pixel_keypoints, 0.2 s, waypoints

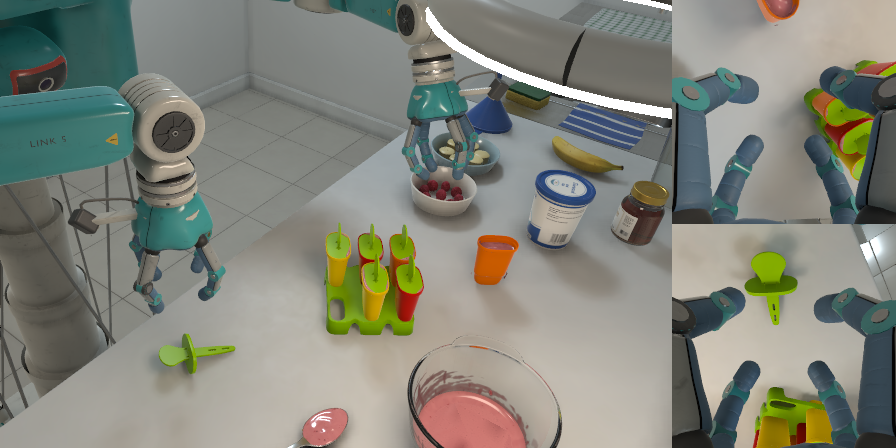R -185 68 681, -7 80 59, 40 -52 75, 61, tips 0 -41 123, 34 0 122, 0 34 122, -34 0 122. L 158 -82 852, 15 94 30, 36 23 -91, 55, tips 0 38 122, 30 0 121, 0 -30 121, -30 0 121. Camera 602, 7 -80 -60

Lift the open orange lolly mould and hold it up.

R338491512327643511366580511t500501500i506500501m500506501r494500501 L607323505646444497605440506t500502501i510500502m500490502r490500502
